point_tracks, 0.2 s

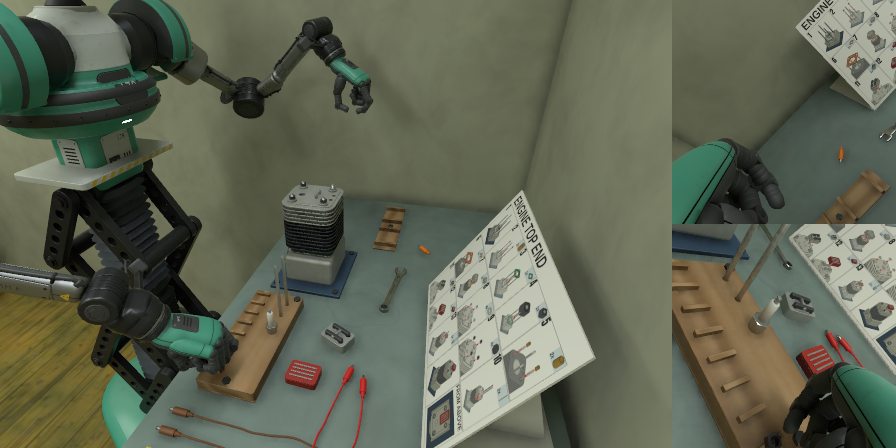R -219 246 666, 2 87 49, 97 -14 22, 8, tips 18 31 106, 18 64 108, 7 44 74, -10 40 66, -22 39 59. L 43 -284 999, 1 87 50, -89 -22 40, 10, tips 18 -29 106, 17 -64 108, 6 -43 74, -10 -40 66, -22 -39 59. Base. Camera 582, -1 -87 -49
0: (194.4, 313.3, 0.607)
1: (199.7, 367.4, 0.663)
2: (216.3, 363.9, 0.669)
3: (0.018, 0.031, 0.106)
4: (0.018, 0.064, 0.108)
5: (0.007, 0.044, 0.074)
6: (-0.010, 0.040, 0.066)
7: (-0.022, 0.039, 0.059)
10: (352.2, 63.5, 0.939)
11: (346.4, 112.6, 1.005)
12: (356.9, 113.8, 0.993)
13: (0.018, -0.029, 0.106)
14: (0.017, -0.064, 0.108)
15: (0.006, -0.043, 0.074)
16: (-0.010, -0.040, 0.066)
17: (-0.022, -0.039, 0.059)
base: (0.000, 0.000, 0.000)

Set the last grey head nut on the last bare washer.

0: (198.8, 317.5, 0.616)
1: (203.6, 370.5, 0.672)
2: (220.0, 367.1, 0.678)
4: (0.017, 0.064, 0.108)
7: (-0.021, 0.039, 0.059)
10: (352.3, 63.6, 0.940)
11: (346.5, 112.7, 1.006)
12: (357.0, 113.9, 0.994)
15: (0.006, -0.044, 0.074)
17: (-0.021, -0.039, 0.059)
